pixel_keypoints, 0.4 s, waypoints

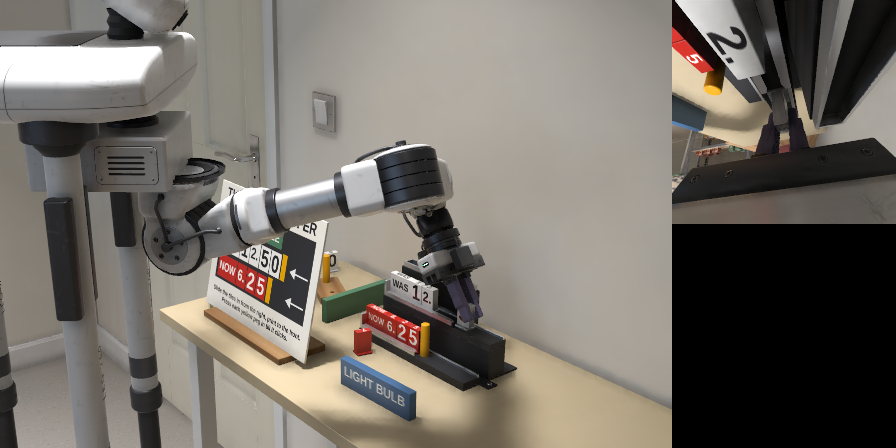R 240 159 1620, 35 92 -20, 80 -18 57, 13. Base. Camera 753, 0 -95 -31

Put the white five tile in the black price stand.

R596532514617625517624621512 B500500500
